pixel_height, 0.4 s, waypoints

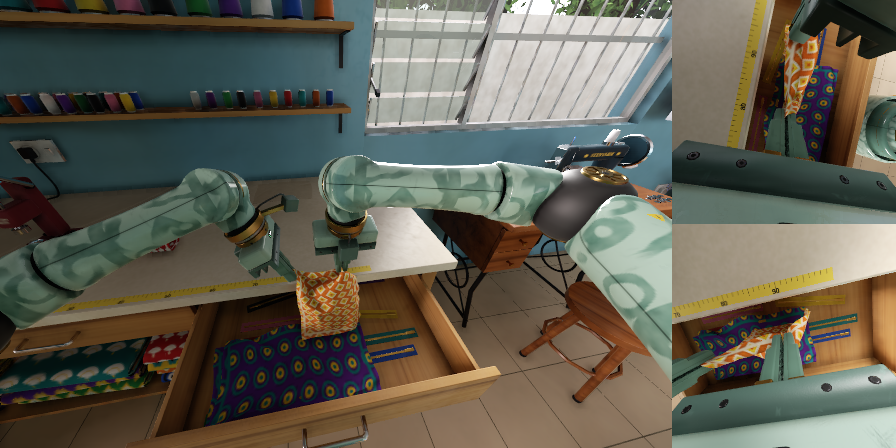R 11 345 339, -4 98 17, 98 1 18, 2. L -94 349 319, 42 91 7, 17 0 -99, 2. Base. Head -10 35. Camera 587, 0 57 82, 100 0 0

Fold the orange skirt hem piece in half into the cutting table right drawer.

R339260240500500500501 L289269237500500500498 B500500500 E499500
